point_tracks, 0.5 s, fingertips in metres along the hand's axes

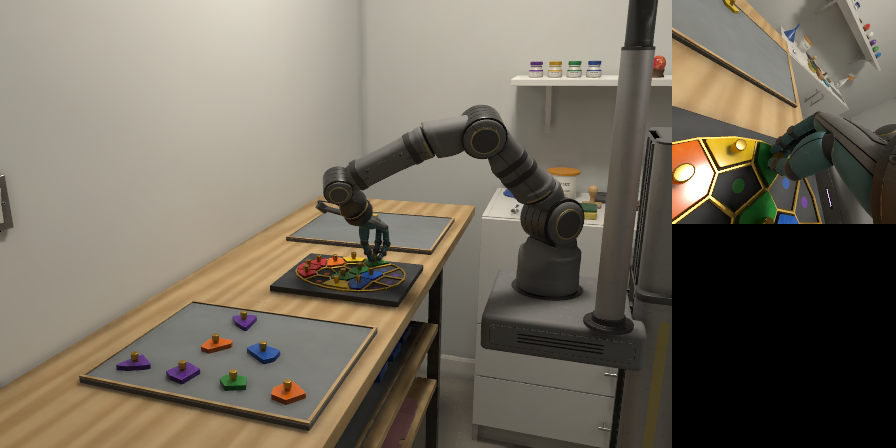R 89 73 1434, 5 96 29, 79 -21 58, 5, tips 13 28 104, 20 45 105, 5 47 105. Base. Camera 512, -2 -96 -28
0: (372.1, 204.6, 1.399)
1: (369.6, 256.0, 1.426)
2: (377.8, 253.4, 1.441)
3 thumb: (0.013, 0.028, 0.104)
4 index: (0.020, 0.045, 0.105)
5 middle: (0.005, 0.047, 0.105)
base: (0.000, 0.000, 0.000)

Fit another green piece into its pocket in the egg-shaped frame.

0: (372.3, 198.5, 1.397)
1: (367.7, 250.8, 1.421)
2: (380.1, 246.9, 1.442)
3 thumb: (0.014, 0.021, 0.105)
4 index: (0.020, 0.054, 0.105)
5 middle: (0.005, 0.055, 0.105)
